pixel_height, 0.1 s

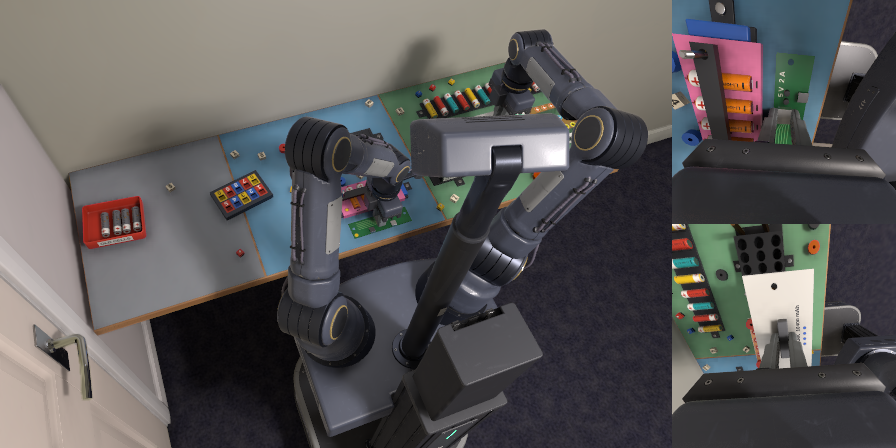R 431 1005 903, 0 100 0, 35 0 -94, 13. L 154 1186 733, 0 100 0, 36 0 -93, 18. Base. Camera 1202, 3 86 51, 100 -4 0

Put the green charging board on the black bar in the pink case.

R498119198500500500488 L380210048500500500492 B500500500
